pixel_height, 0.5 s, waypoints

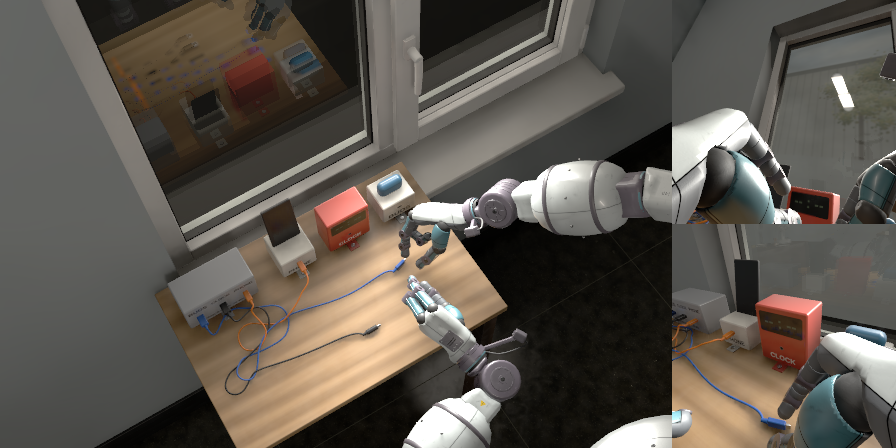R 47 1895 913, -37 83 -42, -74 1 67, 8, tips 21 38 153, 23 78 155, 9 54 93. L 54 1849 819, -39 27 88, 65 75 7, 8, tips 22 -38 153, 24 -78 155, 9 -54 93. Base. Camera 1946, -6 88 46, 100 7 0

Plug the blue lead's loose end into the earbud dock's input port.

R400258021500499501501t500500500i500500500m500500500 L419285097500500500501t500500500i500500500m500500500
